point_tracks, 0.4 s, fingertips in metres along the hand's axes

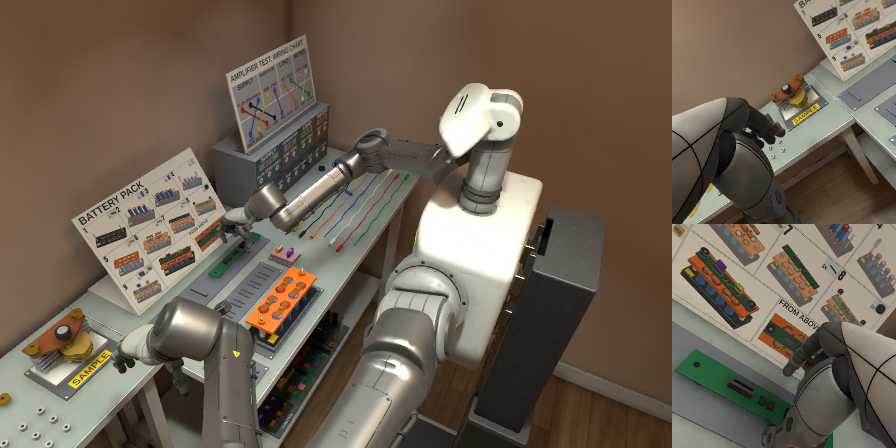R -301 61 1457, -9 77 63, -86 -37 34, 42, tips 12 11 134, 17 91 135, 7 47 80, -11 43 71. L -316 265 874, -6 78 62, 89 33 -33, 104, tips 9 10 133, 25 -112 135, 7 -113 135, -11 -113 131. Base. Camera 1013, 5 -78 -62
0: (232.8, 211.6, 1.382)
1: (242.8, 247.3, 1.447)
2: (226.3, 239.3, 1.468)
3 thumb: (0.012, 0.011, 0.134)
4 index: (0.017, 0.091, 0.135)
5 middle: (0.007, 0.047, 0.080)
6 ring: (-0.011, 0.043, 0.071)
10: (146.7, 327.4, 0.799)
11: (185.9, 385.9, 0.853)
12: (133.0, 356.6, 0.894)
13 thumb: (0.009, 0.010, 0.133)
14 index: (0.025, -0.112, 0.135)
15 middle: (0.007, -0.113, 0.135)
16 ring: (-0.011, -0.113, 0.131)
base: (0.000, 0.000, 0.000)

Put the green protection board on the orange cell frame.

0: (232.5, 212.2, 1.382)
1: (242.8, 247.8, 1.447)
2: (226.3, 239.6, 1.469)
3 thumb: (0.012, 0.010, 0.134)
5 middle: (0.007, 0.047, 0.081)
10: (146.9, 327.1, 0.800)
11: (186.2, 385.7, 0.853)
12: (133.3, 356.3, 0.894)
base: (0.000, 0.000, 0.001)
